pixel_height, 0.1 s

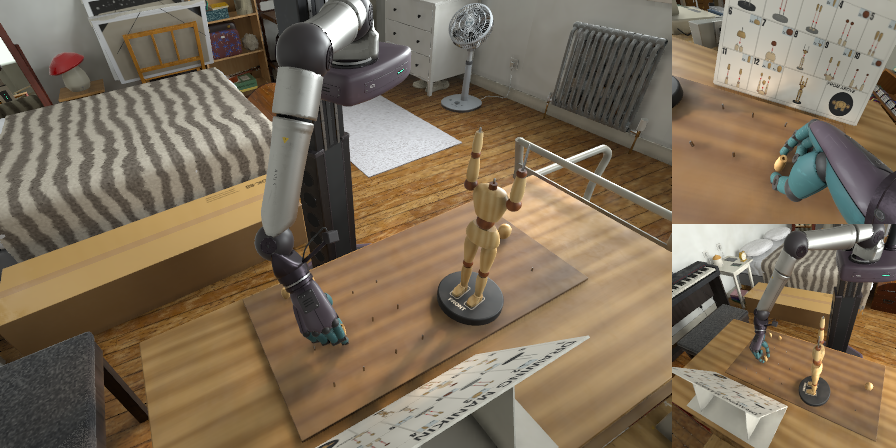R -48 694 475, 33 94 10, 30 0 -96, 15, tips 15 25 124, 16 69 125, 6 43 74, -10 40 66, -22 39 60. Base. Camera 721, -5 64 76, 100 8 0

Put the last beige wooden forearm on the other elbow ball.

R340331027500500500495t500503500i500496500m500500500r500500500l500500500
